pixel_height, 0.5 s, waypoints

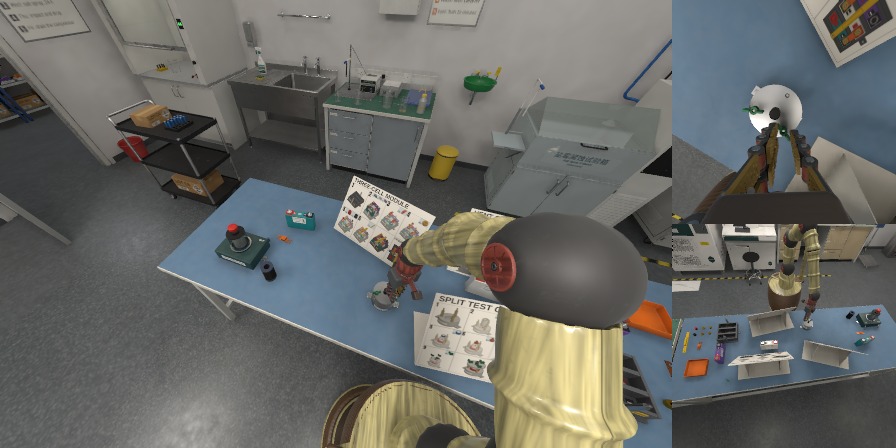R 220 800 359, 0 100 1, 95 -1 30, 19. Base. Camera 922, 0 75 66, 100 0 0

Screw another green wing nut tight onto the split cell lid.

R393294109500469500481 B500500500
